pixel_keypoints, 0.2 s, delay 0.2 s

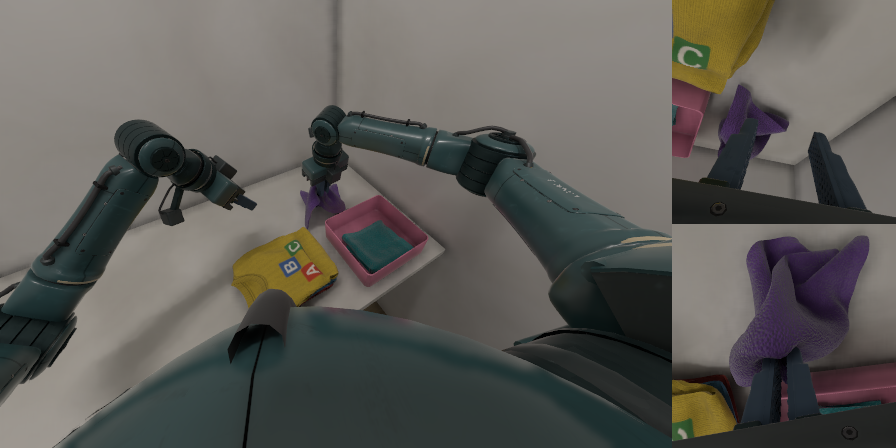R -37 -96 638, -12 50 86, 79 -48 39, 7. L -212 -58 508, 20 22 95, -77 -57 29, 45. Base. Head -14 50. Camera 1334, 0 -64 -77

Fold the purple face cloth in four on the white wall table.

R490399488484448494489444488 L366427499
